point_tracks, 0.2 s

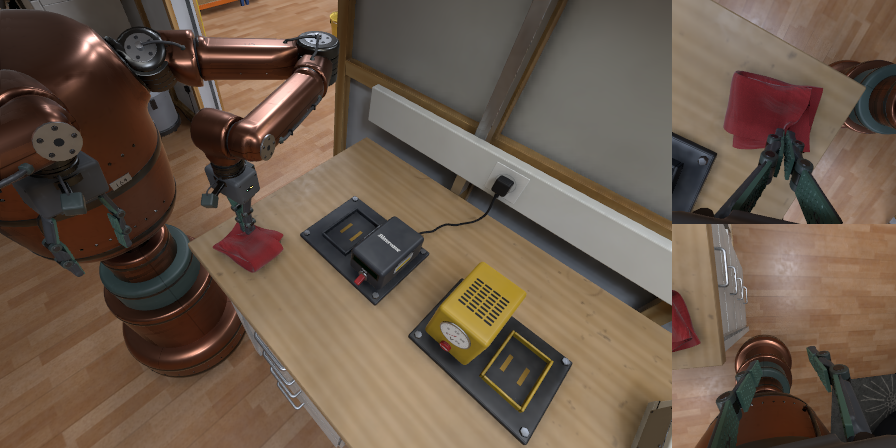R -426 48 590, -13 72 68, -53 53 -66, 75. L -217 3 799, -2 63 77, -83 -44 34, 3. Camera 1557, 3 -62 -78
0: (70.0, 197.7, 0.508)
1: (123.5, 234.8, 0.622)
2: (70.1, 265.7, 0.559)
10: (235.3, 189.0, 0.706)
11: (242.6, 222.1, 0.803)
12: (249.4, 226.2, 0.795)

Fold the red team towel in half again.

0: (70.2, 197.8, 0.508)
1: (123.6, 234.8, 0.622)
2: (70.2, 265.7, 0.559)
10: (234.4, 186.5, 0.703)
11: (242.3, 220.1, 0.800)
12: (248.4, 223.8, 0.793)
